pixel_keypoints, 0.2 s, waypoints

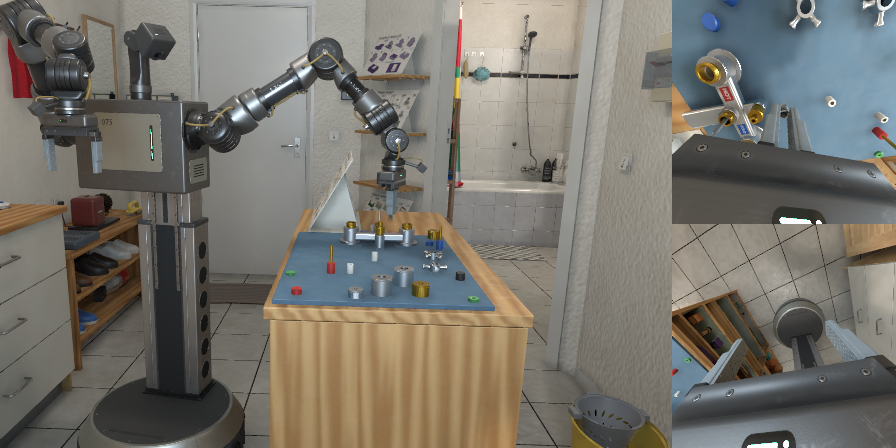R -615 -134 1250, -3 98 21, -98 -7 19, 110. L 165 -40 1589, -3 98 21, -43 18 -88, 12. Base. Camera 1292, 3 -98 -21

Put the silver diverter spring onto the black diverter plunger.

R235336500264415500215411500 L551407531548466535550464527 B500500500
